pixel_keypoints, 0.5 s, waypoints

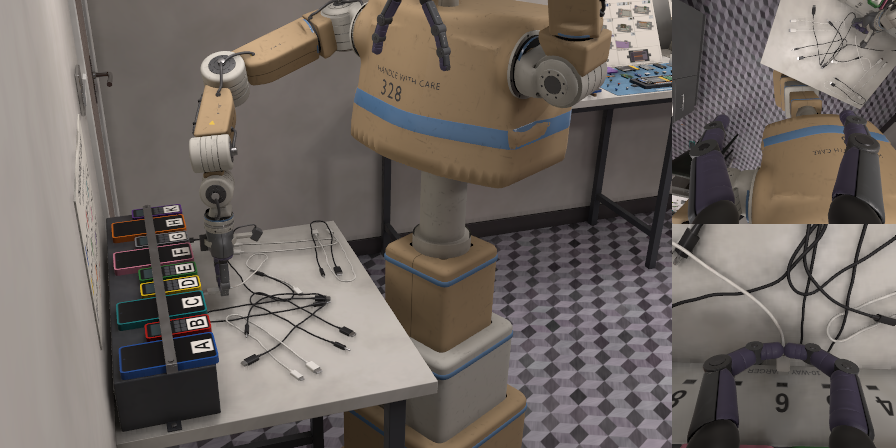R -236 140 1627, -2 90 44, 27 43 -86, 0, tips 0 -8 130, 0 7 130. L 119 -275 1260, 2 90 44, -67 -32 67, 126, tips 0 75 146, 0 -74 147. Base. Camera 870, -2 -90 -44

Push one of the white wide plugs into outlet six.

R383523500385596500386603500t500504498i500494497 L574137500541234500607257500 B500500500
